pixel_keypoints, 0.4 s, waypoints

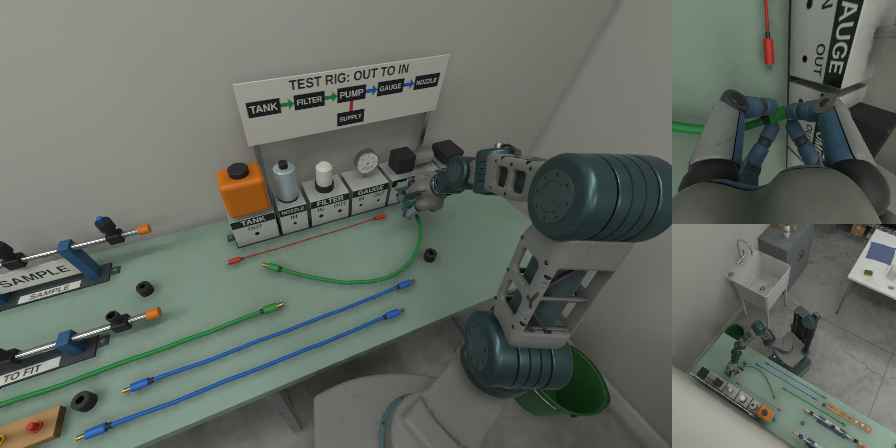R 219 -72 836, -22 13 97, 45 -86 22, 22, tips 0 -24 156, 16 0 154, 0 17 154, -23 0 156. Base. Head -4 47. Camera 634, 0 -68 -73

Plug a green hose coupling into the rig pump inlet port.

R593448500570470501573456498t500504499i501500500m500500500r506499498 B500500500
